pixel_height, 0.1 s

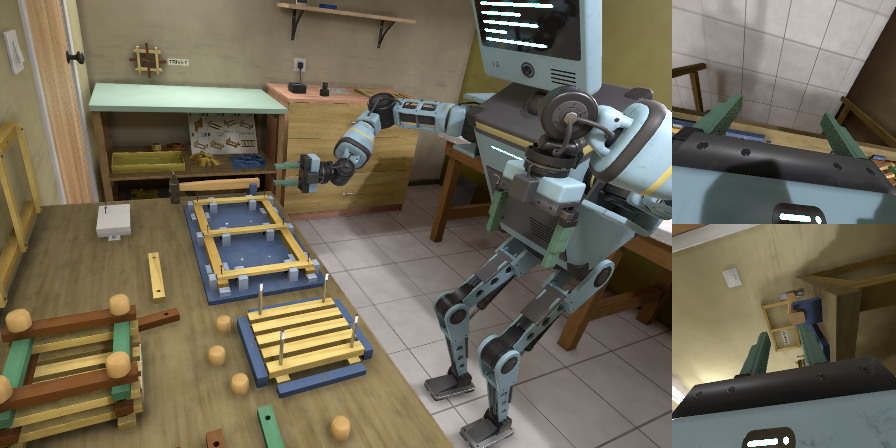R -124 438 1145, -92 -1 -40, -1 100 0, 41. L 336 296 587, 0 100 0, 41 0 -91, 110. Base. Camera 505, 5 45 89, 99 -11 0

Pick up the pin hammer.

R268181047499500499500 L519240209 B500500500
